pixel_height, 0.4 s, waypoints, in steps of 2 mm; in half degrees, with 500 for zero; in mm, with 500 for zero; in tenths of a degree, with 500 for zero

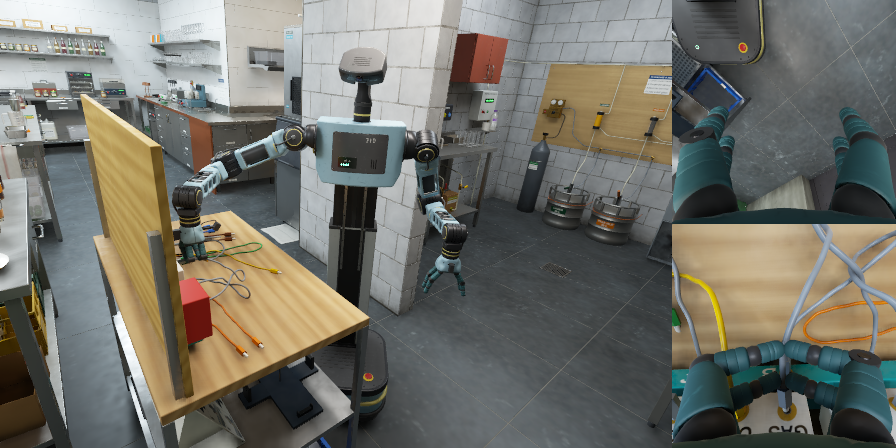R -420 587 1016, -1 100 -2, 58 0 -81, 0, tips 19 -7 108, 19 8 109, -19 8 109, -19 -10 110. L 428 705 1122, 0 100 0, 100 0 -6, 112, tips 19 66 131, 19 -66 131, -19 -66 131, -19 66 131. Base. Camera 1540, 2 39 92, 100 -5 0

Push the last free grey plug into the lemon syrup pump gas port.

R189264475500500500500t500507495i500489491m500489491r500512491 L443288417500500500500t500500500r500500500 B500500500
